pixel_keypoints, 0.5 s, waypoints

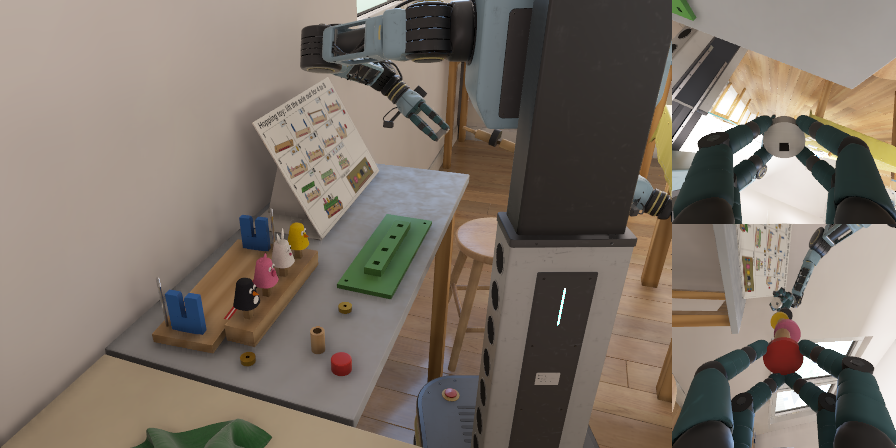R 603 -114 1323, -82 -44 37, 14 -78 -61, 28, tips 19 -23 130, 19 21 130, -19 5 130, -19 -4 131. L 269 -241 1451, 70 71 -12, 28 -12 95, 23, tips 19 20 130, 19 -20 130, -19 -19 130, -19 20 130. Base. Camera 631, -3 -88 -47

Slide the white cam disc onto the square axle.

R802459500748435496754418503t499533483i508452461m500457456r500544453 L567313520608333492605339507t499490497i500516494m500516494r500484494 B500500500
